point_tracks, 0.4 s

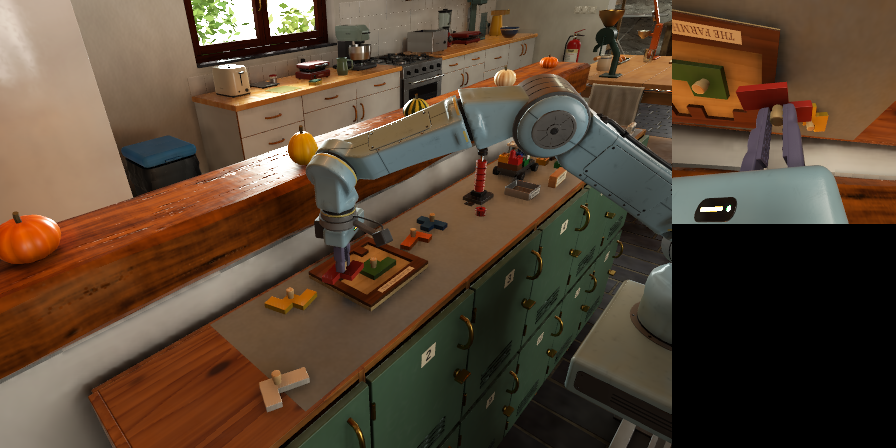R 10 77 806, 6 88 47, -39 45 -80, 14. Camera 541, -6 -88 -47
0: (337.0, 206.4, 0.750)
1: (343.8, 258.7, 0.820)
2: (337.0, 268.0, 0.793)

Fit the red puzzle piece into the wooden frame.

0: (349.3, 184.9, 0.838)
1: (355.4, 234.5, 0.905)
2: (347.8, 240.8, 0.883)
